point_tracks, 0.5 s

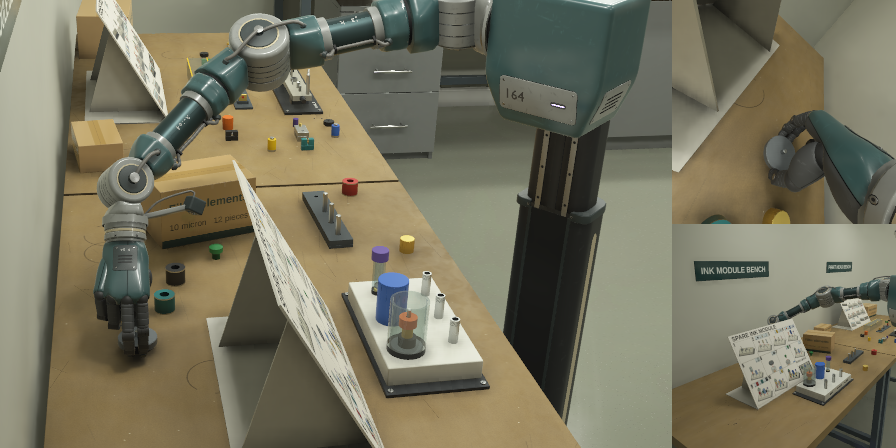R -290 163 1452, -5 90 42, 13 43 -89, 49, tips 15 15 124, 24 80 125, 6 80 125, -9 41 62, -21 40 56. Base. Camera 803, 5 -90 -43
0: (133.1, 261.5, 1.401)
1: (137.5, 322.1, 1.483)
2: (135.3, 347.2, 1.421)
3: (0.015, 0.015, 0.124)
4: (0.024, 0.080, 0.125)
5: (0.006, 0.080, 0.125)
6: (-0.009, 0.041, 0.062)
7: (-0.021, 0.040, 0.056)
base: (0.000, 0.000, 0.000)

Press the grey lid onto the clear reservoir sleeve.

0: (129.8, 196.6, 1.358)
1: (134.3, 265.2, 1.433)
2: (132.3, 283.4, 1.384)
3: (0.016, 0.037, 0.120)
4: (0.023, 0.068, 0.124)
5: (0.006, 0.068, 0.123)
6: (-0.010, 0.041, 0.058)
7: (-0.021, 0.041, 0.053)
